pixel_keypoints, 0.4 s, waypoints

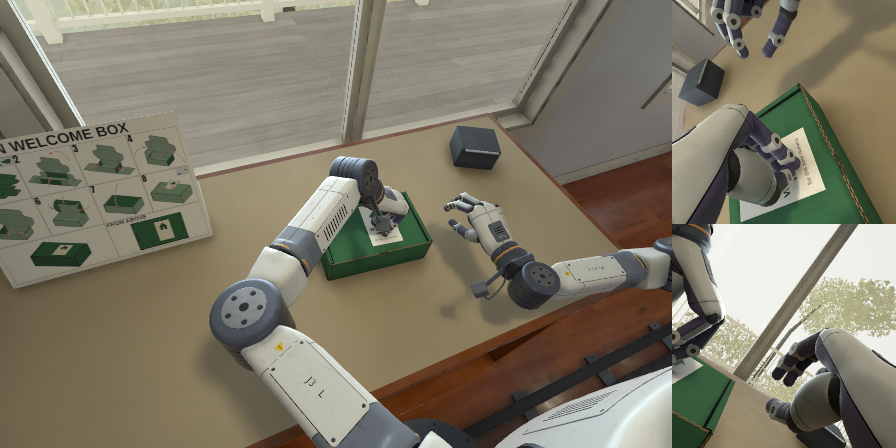R 264 -20 825, -37 -22 90, -19 -93 -30, 20, tips 15 29 125, 23 64 125, 6 65 125, -10 41 66, -22 39 60. L 112 14 854, -12 59 80, -92 23 -31, 0, tips 13 -40 122, 23 -47 124, 4 -49 124, -13 -51 122, -28 -53 109. Base. Camera 775, 9 -59 -80

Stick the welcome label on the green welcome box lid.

R666488510626489510623460508t500499500i500500500m500500500r500500500l500500499 L562469487545520487552517488t501499500i502495502m499497502r500500500l500500500 B500501500
